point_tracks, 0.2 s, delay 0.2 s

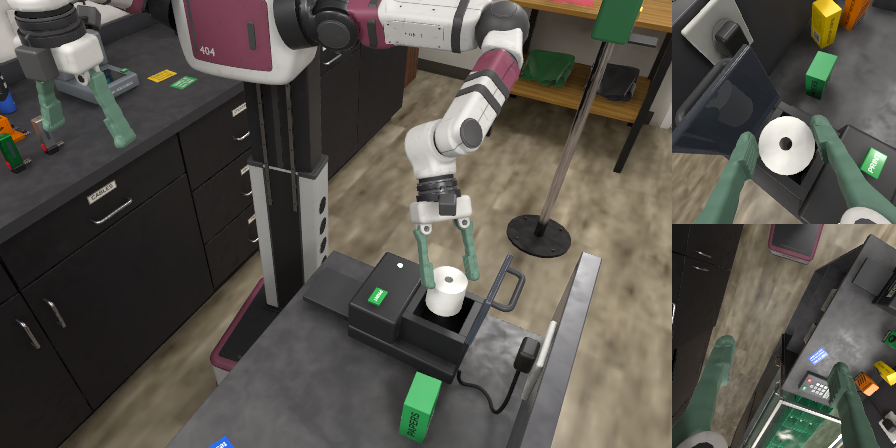R -324 -125 663, 0 75 66, 94 23 -26, 100. L 181 80 806, 15 99 4, -97 16 -19, 59. Camera 770, 0 -75 -66
0: (53.5, 35.8, 0.584)
1: (50.5, 118.8, 0.678)
2: (124.8, 135.9, 0.647)
10: (438.1, 198.9, 0.801)
11: (425.8, 278.0, 0.798)
12: (471.6, 269.4, 0.813)

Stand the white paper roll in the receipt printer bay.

0: (53.3, 35.5, 0.584)
1: (50.4, 118.6, 0.679)
2: (124.6, 135.6, 0.647)
10: (434.9, 214.9, 0.824)
11: (425.7, 291.4, 0.822)
12: (464.8, 283.8, 0.835)
